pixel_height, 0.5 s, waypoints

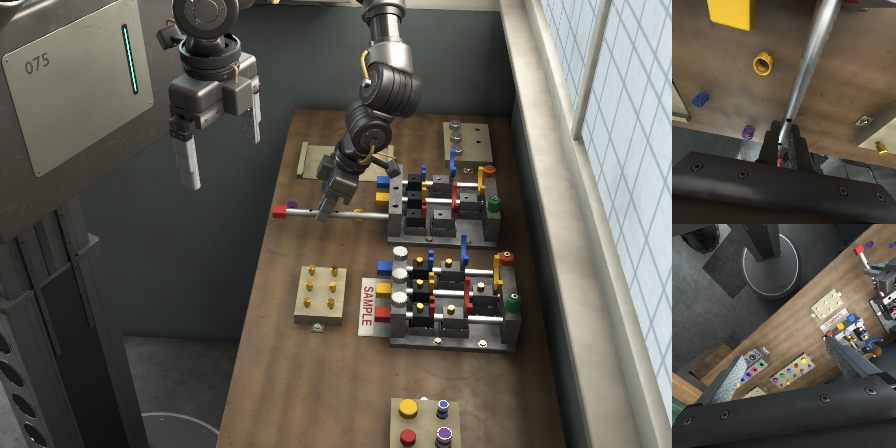R -143 559 824, 0 100 0, 53 0 85, 110. L -23 918 1165, -38 92 3, -8 0 -100, 13. Base. Camera 964, 0 63 78, 100 0 0

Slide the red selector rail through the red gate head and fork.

R221154406500500500500 L351212047500499500487 B500500500
